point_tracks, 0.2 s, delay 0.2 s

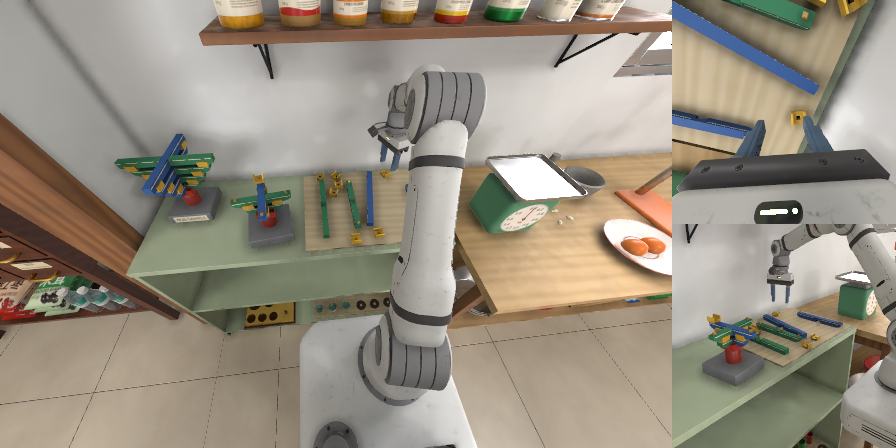R 194 -227 833, 0 62 78, -48 -69 55, 54. Base. Camera 610, 0 -62 -78
0: (393.8, 131.7, 0.739)
1: (393.4, 167.6, 0.813)
2: (381.3, 156.8, 0.854)
base: (0.000, 0.000, 0.000)

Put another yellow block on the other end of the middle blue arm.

0: (393.3, 137.0, 0.787)
1: (392.8, 170.3, 0.862)
2: (381.5, 159.9, 0.902)
